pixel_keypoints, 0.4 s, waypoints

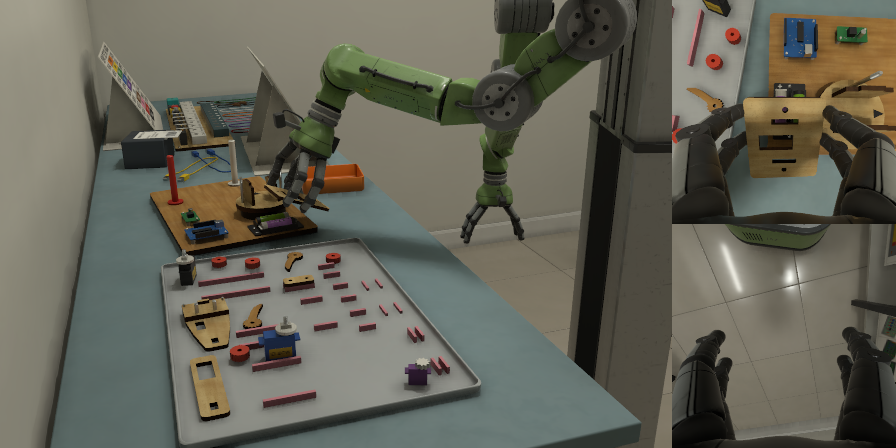R 423 30 1868, 3 93 36, -100 6 -5, 126, tips 18 -74 147, 18 74 147, -18 74 147, -18 -74 147. L -90 -57 1302, -42 89 18, -38 -35 86, 83, tips 19 50 146, 18 -49 146, -18 -47 147, -18 50 146. Base. Camera 1314, -3 -93 -36

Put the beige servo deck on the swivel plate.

R656452500680512500628517500t500500500i500500500m500500500r500500500 L477326485443405481458424490t500485499i500522499m500521499r500476498 B500500500
